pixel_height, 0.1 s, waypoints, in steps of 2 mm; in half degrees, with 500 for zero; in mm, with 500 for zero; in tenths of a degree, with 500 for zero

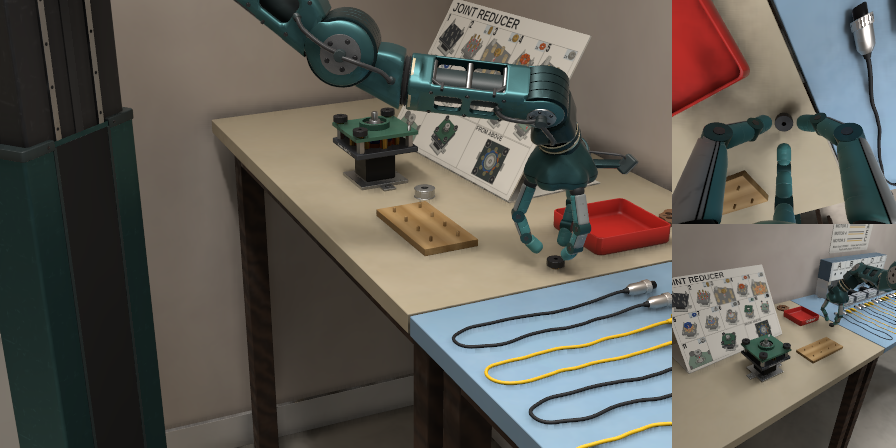R 297 588 1350, 0 100 0, -58 0 -81, 35, tips 0 -26 153, 23 13 152, -23 13 152. Base. Camera 1477, -1 38 93, 100 3 0

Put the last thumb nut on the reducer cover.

R555252436500501500501t500500500i500500499m499500500 B500500500
